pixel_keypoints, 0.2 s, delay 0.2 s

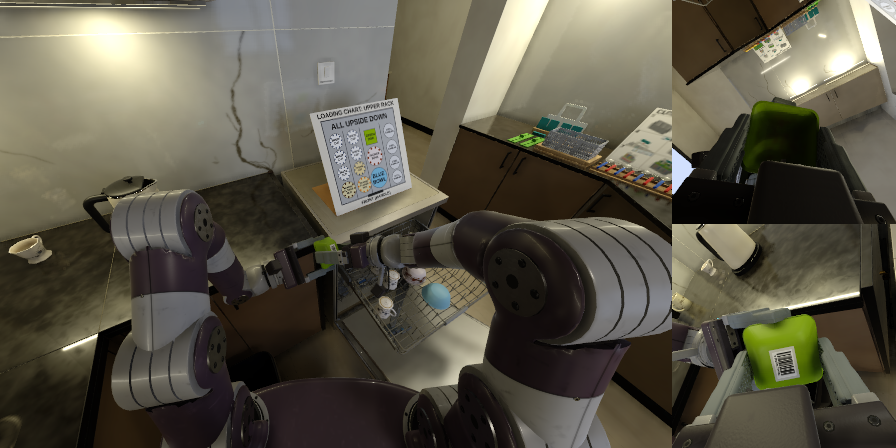R -15 75 582, -80 10 59, 58 -16 80, 71. L -30 77 590, 90 -32 30, -35 -94 5, 71. Base. Head 0 43. Camera 1464, 0 -73 -68

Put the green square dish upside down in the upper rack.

R534542492483549502502537488 L444570491483522492493565493 B435491527
